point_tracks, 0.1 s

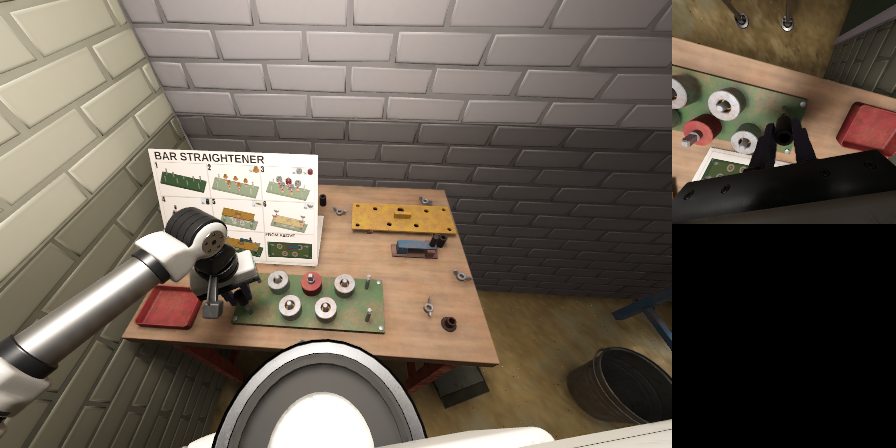R -209 159 552, 0 65 76, -91 31 -26, 22. Base. Camera 629, 0 -65 -76
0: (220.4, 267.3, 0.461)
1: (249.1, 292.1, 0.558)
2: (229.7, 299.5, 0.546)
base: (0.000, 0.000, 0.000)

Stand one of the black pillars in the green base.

0: (222.7, 270.7, 0.470)
1: (249.1, 295.0, 0.566)
2: (232.8, 301.2, 0.556)
